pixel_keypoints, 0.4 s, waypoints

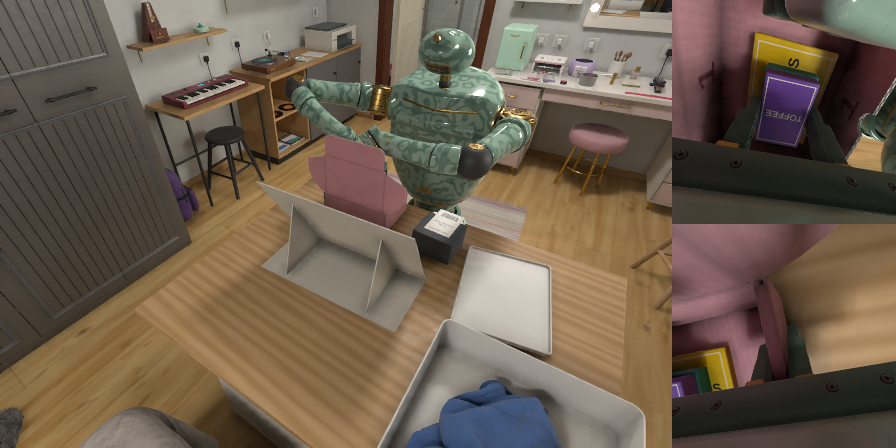R -11 -84 1237, -22 93 29, -82 -34 46, 9. L 118 -84 1181, 3 78 63, 57 -53 63, 50. Base. Camera 727, -2 -78 -62

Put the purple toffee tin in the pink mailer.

R504416505498467506493464502 L536414499540453503528471495
